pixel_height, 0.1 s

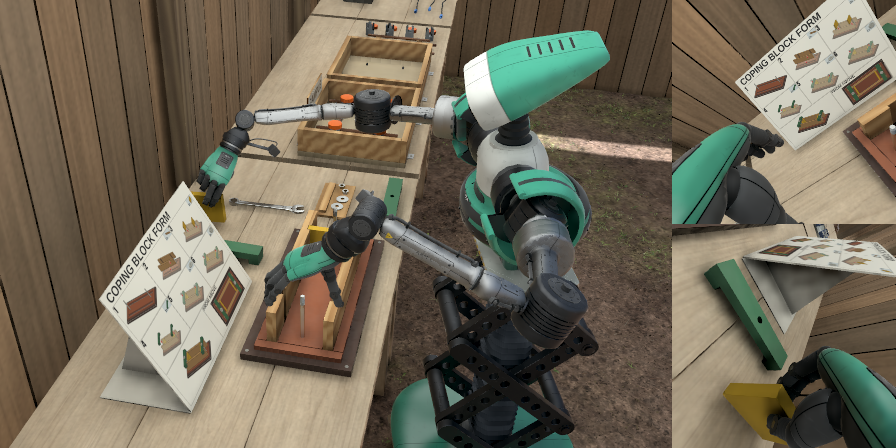R -299 1060 1659, -43 90 7, -16 1 -99, 13, tips 16 31 124, 23 59 125, 7 58 126, -9 40 58, -21 40 53. L -31 866 1040, 0 100 0, 98 0 -20, 96, tips 15 12 123, 21 -106 124, 4 -106 125, -13 -107 122, -28 -104 102. Base. Camera 1148, 1 56 83, 100 -3 0

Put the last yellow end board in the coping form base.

R212188128500500500487t501518494i499492497m499490495r499501500l500500499 L306296281 B500500500
